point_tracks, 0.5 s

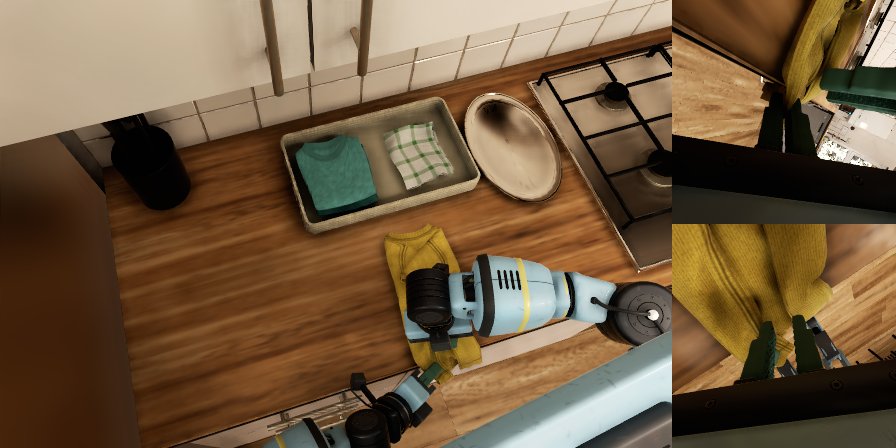R 208 224 990, 30 52 80, 95 -17 -25, 18. L 186 282 997, 64 -33 69, 36 -67 -65, 5. Base. Camera 1944, 1 -42 -91
0: (435.1, 316.8, 0.895)
1: (434.2, 342.0, 0.995)
2: (454.6, 339.7, 0.985)
10: (397.2, 406.6, 0.914)
11: (435.2, 367.2, 0.989)
12: (429.0, 373.5, 1.005)
base: (0.000, 0.000, 0.000)

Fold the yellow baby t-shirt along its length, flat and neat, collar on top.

0: (467.8, 308.2, 0.856)
1: (448.6, 332.6, 0.961)
2: (474.3, 326.6, 0.961)
10: (397.3, 406.6, 0.914)
11: (435.0, 367.5, 0.990)
12: (429.4, 373.2, 1.004)
